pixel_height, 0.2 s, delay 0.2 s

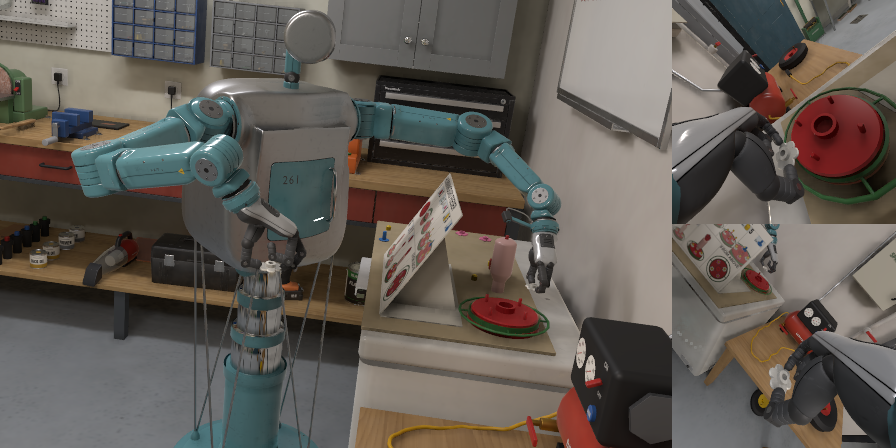R -66 455 1156, 0 100 0, 99 0 11, 19, tips 17 22 106, 17 69 108, 7 43 68. L 536 595 1557, -2 100 0, -3 0 100, 21, tips 16 -21 107, 17 -72 108, 6 -44 68. Base. Camera 682, 3 29 96, 99 -10 0

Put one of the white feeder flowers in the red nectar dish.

R270271227500500500498t500501499i501498499m500500500 L526306071500512498496t500498499i500503499m500500500 B500500500
